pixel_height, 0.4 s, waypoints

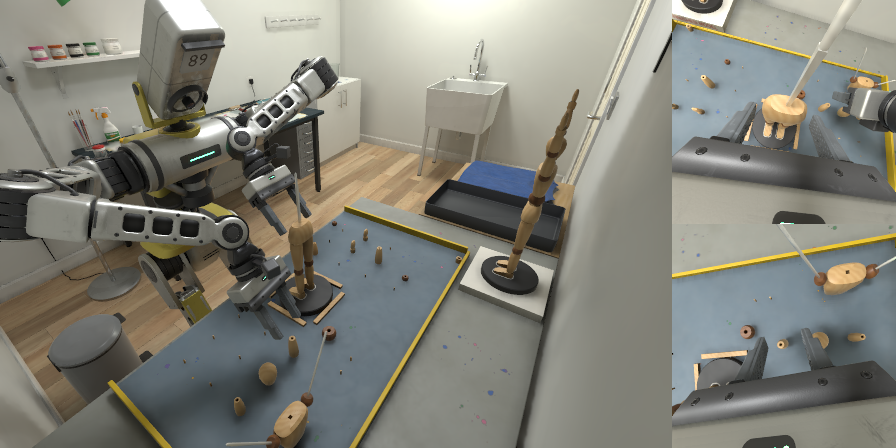R -107 511 427, 43 87 -24, -49 0 -87, 48. L -102 404 627, 55 74 -39, -58 0 -81, 75. Base. Camera 643, -1 55 83, 100 2 0

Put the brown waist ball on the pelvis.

R301322099500466499500 L309200259500500500500 B500500500
